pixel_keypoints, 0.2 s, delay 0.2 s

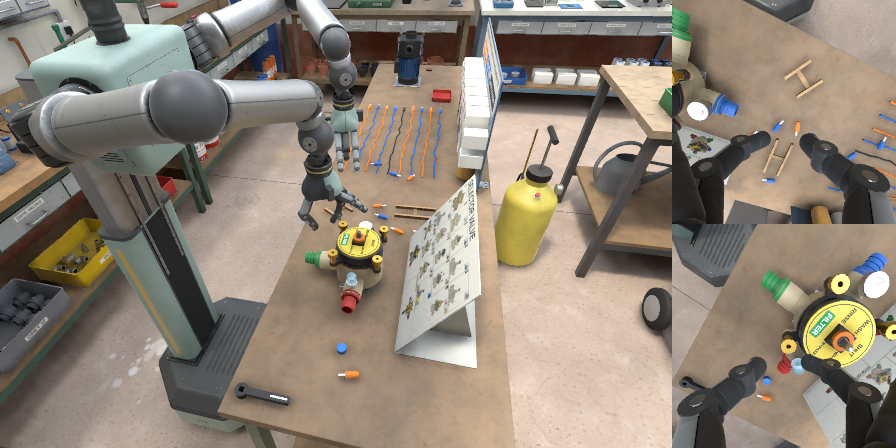R -29 -8 949, 5 75 66, 89 -33 31, 32, tips 0 -26 145, 23 102 129, 0 24 146, -23 102 129. L 28 -215 1150, 5 75 66, -9 -65 75, 27, tips 0 24 144, 23 -101 131, 0 -20 145, -23 -99 132. Base. Camera 857, -5 -76 -65

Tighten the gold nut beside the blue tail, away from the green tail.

R463460408459532407478513425t500501500i500500500m500500500r500500500 L523371453517420457528434454t500502501i500499499m500495501r500496496 B500500500
